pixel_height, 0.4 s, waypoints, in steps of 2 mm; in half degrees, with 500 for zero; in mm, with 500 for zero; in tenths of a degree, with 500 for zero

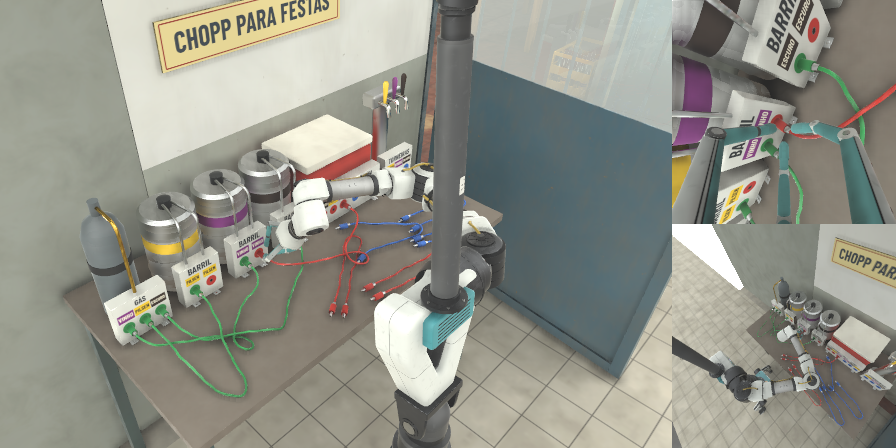R -191 1086 1286, -46 76 46, 43 65 -63, 25, tips 0 -19 198, 17 10 198, -16 9 198. Base. Camera 1973, 0 61 79, 100 -1 0

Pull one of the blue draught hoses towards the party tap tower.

R302238457477462467505t500498502i502501501m497502501 B500500500
